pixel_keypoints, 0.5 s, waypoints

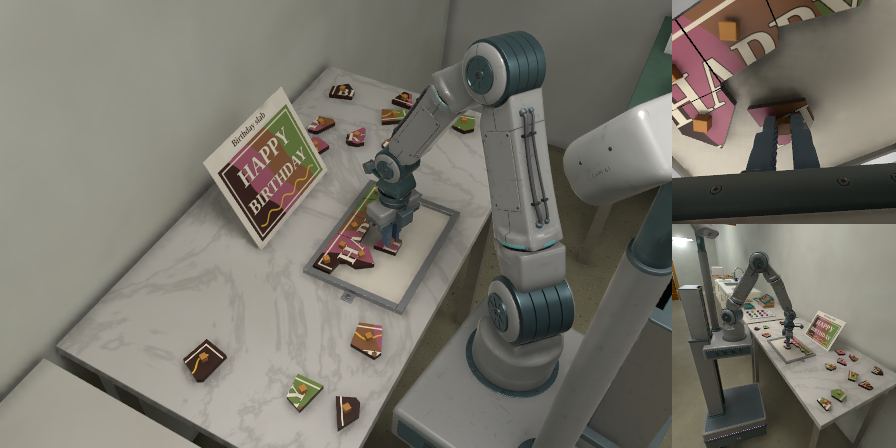R 119 31 1464, 0 69 73, 78 -45 43, 12. Base. Camera 1124, 0 -68 -73

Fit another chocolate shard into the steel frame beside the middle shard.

R557456494547522494561508496
